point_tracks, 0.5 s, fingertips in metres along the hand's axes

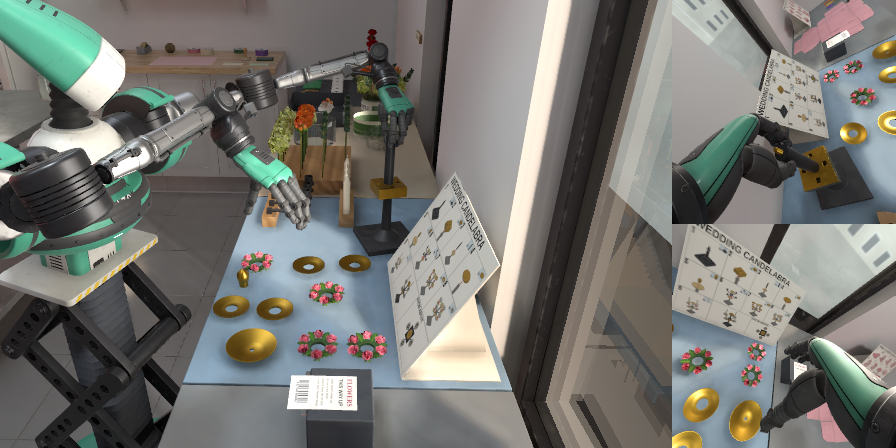R -113 -19 1005, -1 89 46, 94 16 -29, 96, tips 15 -12 123, 21 106 124, 4 106 125, -13 107 122, -28 104 102. L 141 -216 1379, 1 90 43, -39 -39 83, 20, tips 16 -31 124, 24 -66 126, 6 -65 124, -10 -42 56, -22 -42 51. Base. Camera 743, 1 -89 -46
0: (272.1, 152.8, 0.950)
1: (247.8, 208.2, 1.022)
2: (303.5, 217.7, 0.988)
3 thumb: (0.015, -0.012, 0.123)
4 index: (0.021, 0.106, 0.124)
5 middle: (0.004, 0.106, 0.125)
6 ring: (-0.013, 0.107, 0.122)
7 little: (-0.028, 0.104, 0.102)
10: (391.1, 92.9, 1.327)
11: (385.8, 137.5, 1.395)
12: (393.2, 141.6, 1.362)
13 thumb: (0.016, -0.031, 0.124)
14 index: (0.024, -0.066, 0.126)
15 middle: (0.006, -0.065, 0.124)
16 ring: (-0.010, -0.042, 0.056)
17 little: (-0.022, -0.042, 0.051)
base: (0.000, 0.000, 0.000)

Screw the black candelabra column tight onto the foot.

0: (271.7, 152.6, 0.950)
1: (247.4, 208.1, 1.022)
2: (303.2, 217.6, 0.988)
10: (389.0, 93.1, 1.325)
11: (378.6, 138.1, 1.391)
12: (397.4, 140.9, 1.367)
13 thumb: (0.016, -0.023, 0.124)
14 index: (0.024, -0.073, 0.126)
15 middle: (0.005, -0.072, 0.125)
16 ring: (-0.010, -0.040, 0.058)
17 little: (-0.022, -0.041, 0.053)
